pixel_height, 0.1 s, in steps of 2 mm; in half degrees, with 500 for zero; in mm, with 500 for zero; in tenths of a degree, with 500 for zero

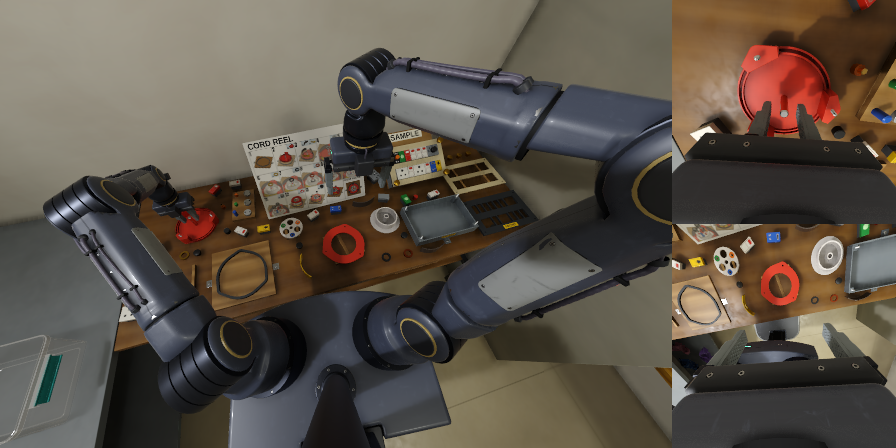R 47 401 334, 0 100 0, 99 0 16, 110. L -558 734 446, 0 100 0, 96 0 27, 36. Base. Camera 1588, 0 87 50, 100 0 0

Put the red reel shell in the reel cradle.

R355184593500500500500 L191219421500500500500
